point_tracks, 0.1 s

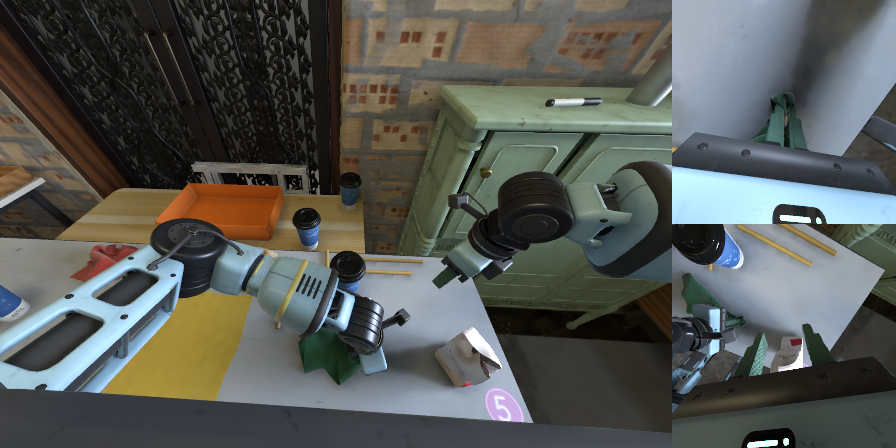R 230 102 455, -10 59 80, 82 -40 40, 51. L 89 316 546, 21 67 71, 16 69 -70, 3. Base. Head 3 45. Camera 629, 0 -71 -71
0: (486.1, 242.2, 0.360)
1: (437.1, 282.0, 0.441)
2: (458.7, 265.0, 0.470)
10: (366.1, 337.3, 0.461)
11: (373.0, 357.9, 0.537)
12: (370.3, 347.4, 0.554)
base: (0.000, 0.000, 0.000)
head: (0.054, 0.786)

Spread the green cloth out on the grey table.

0: (486.1, 242.2, 0.360)
1: (437.1, 281.9, 0.441)
2: (458.7, 265.0, 0.470)
10: (366.0, 337.5, 0.461)
11: (372.9, 358.1, 0.538)
12: (370.2, 347.5, 0.555)
